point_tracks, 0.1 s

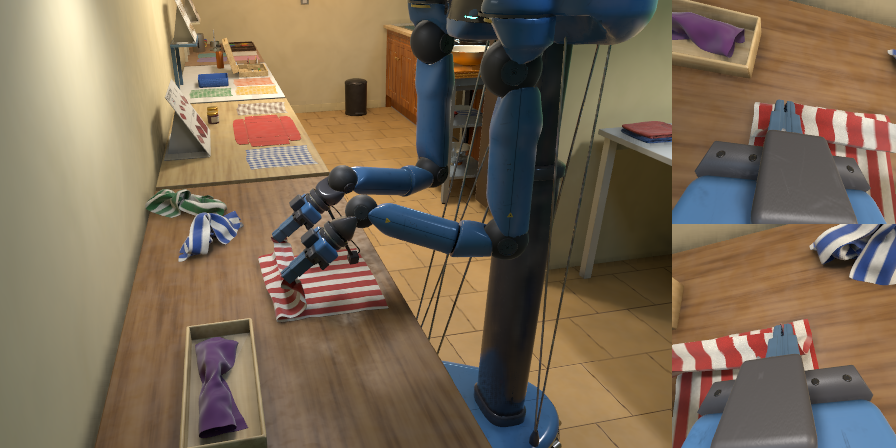R -150 30 1475, -75 65 13, -20 -41 89, 2. L -108 117 1289, -75 65 14, -20 -41 89, 3. Base. Camera 1540, -2 -91 -42
0: (312.0, 204.8, 1.459)
1: (278.4, 236.3, 1.465)
2: (277.5, 232.7, 1.485)
10: (326.8, 240.1, 1.272)
11: (287.4, 271.5, 1.299)
12: (288.6, 276.3, 1.279)
base: (0.000, 0.000, 0.000)

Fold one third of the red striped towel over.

0: (321.2, 210.7, 1.471)
1: (286.5, 240.3, 1.475)
2: (285.5, 237.1, 1.493)
10: (337.4, 246.7, 1.284)
11: (296.4, 275.9, 1.309)
12: (297.8, 281.1, 1.287)
